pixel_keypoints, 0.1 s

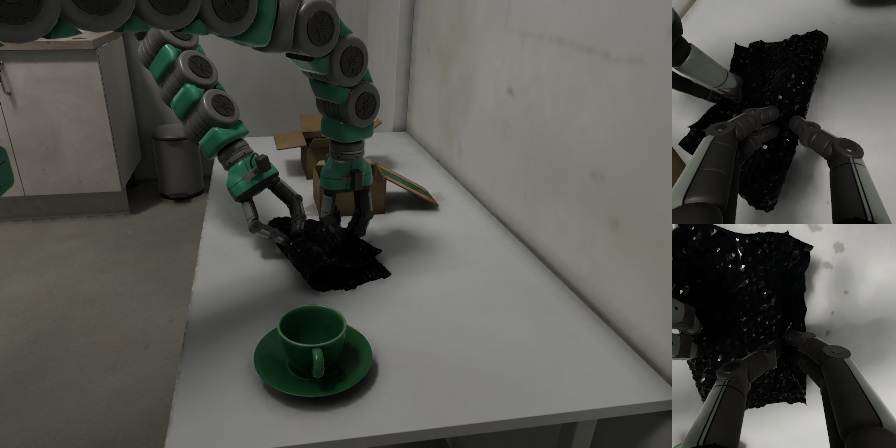R 17 18 939, -1 90 43, 90 -18 40, 0, tips 0 -7 147, 12 7 148, -12 8 148. L -84 15 914, 56 83 4, -73 52 -45, 11, tips 0 15 146, 12 -13 146, -12 -14 146. Camera 447, 1 -90 -43

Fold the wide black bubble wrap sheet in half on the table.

R509420500t500515493i500488495m500488496 L416433464449529464464511467t500500501i500499500m500500500
